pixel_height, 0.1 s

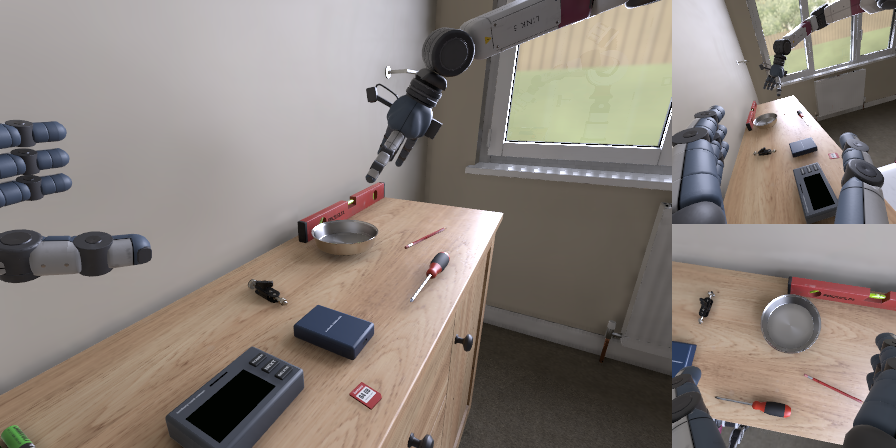R 83 139 688, -45 88 16, 31 -2 95, 126, tips 0 -98 129, 23 98 132, 0 98 132, -23 98 132. L -189 64 243, 64 7 77, 72 29 -63, 126, tips 0 76 145, 23 -74 147, 0 -74 147, -23 -74 147. Camera 326, -1 34 94, 100 2 0

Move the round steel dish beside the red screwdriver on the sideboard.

R366188144497493495500t500500499i500500500m500500500r500500500 L077197261500500500500
